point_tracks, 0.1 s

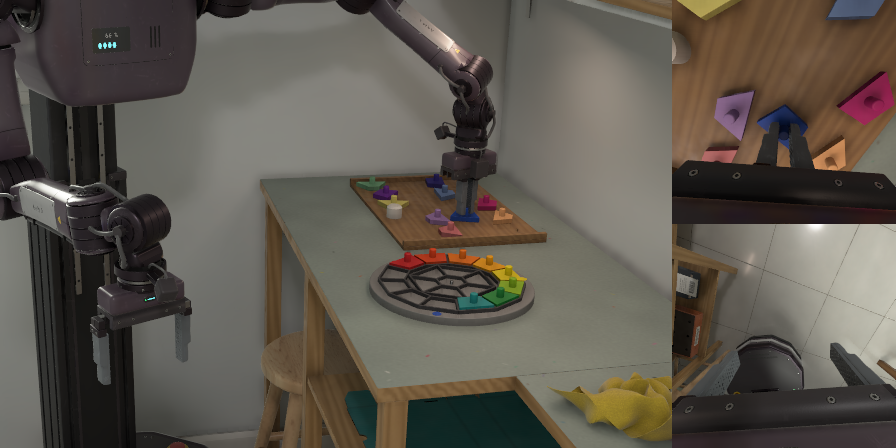R -270 195 1407, -3 94 33, -79 18 -59, 110. L 271 -34 2103, -3 94 33, 85 -15 51, 11. Base. Camera 1465, 3 -94 -33
0: (140.3, 282.8, 1.368)
1: (183.6, 350.1, 1.446)
2: (100.1, 374.2, 1.369)
10: (468.8, 151.6, 2.063)
11: (470.2, 205.9, 2.111)
12: (458.4, 207.9, 2.095)
base: (0.000, 0.000, 0.000)

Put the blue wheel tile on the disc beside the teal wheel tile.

0: (140.1, 282.7, 1.368)
1: (183.6, 350.0, 1.446)
2: (100.1, 374.2, 1.369)
10: (468.9, 150.7, 2.064)
11: (468.3, 205.4, 2.108)
12: (460.6, 206.7, 2.098)
